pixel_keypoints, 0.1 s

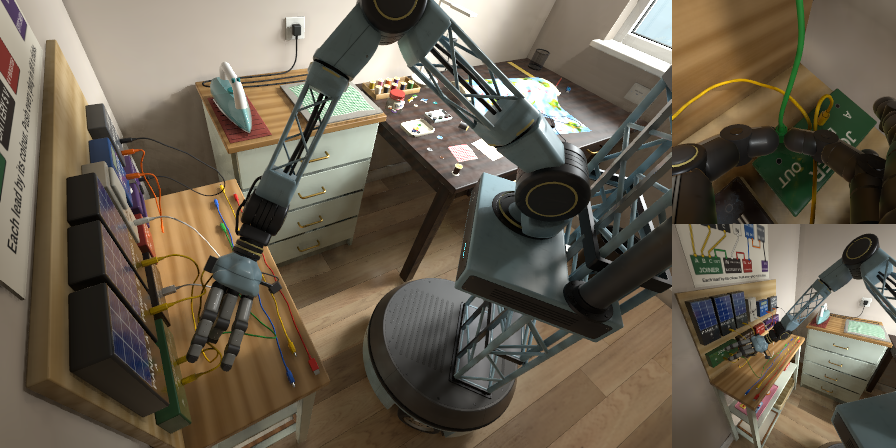R -257 227 659, -38 91 -16, 43 2 -90, 4, tips 0 -17 159, 30 94 177, 0 10 162, -30 93 177. Base. Camera 1519, 10 -66 -75

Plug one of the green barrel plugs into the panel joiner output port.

R398583500371665496372669504t500508496i500500500m500488493r500501500 B500500500
